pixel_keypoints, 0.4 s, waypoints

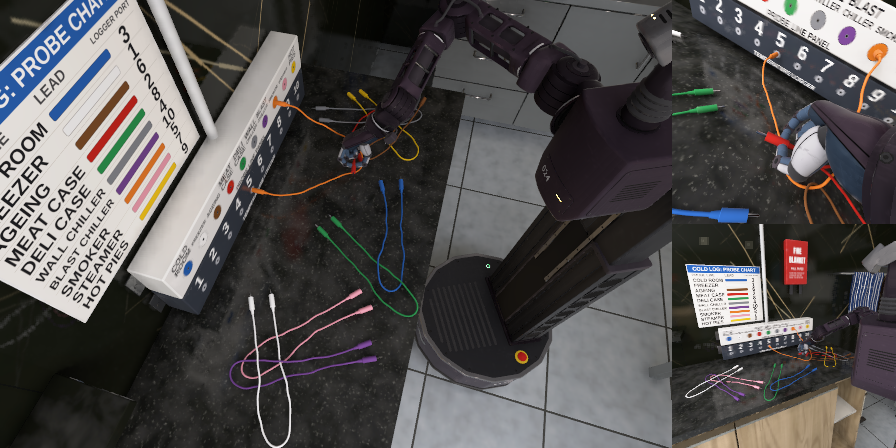R 47 -147 1061, 0 75 66, -98 -12 14, 0, tips 14 30 90, 17 49 91, 5 38 53, -8 36 47, -18 35 43. Base. Camera 903, -3 -50 -87

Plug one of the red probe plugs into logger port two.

R529349482531413483523412484t502513493i501487492m500499501r500499500l500500500
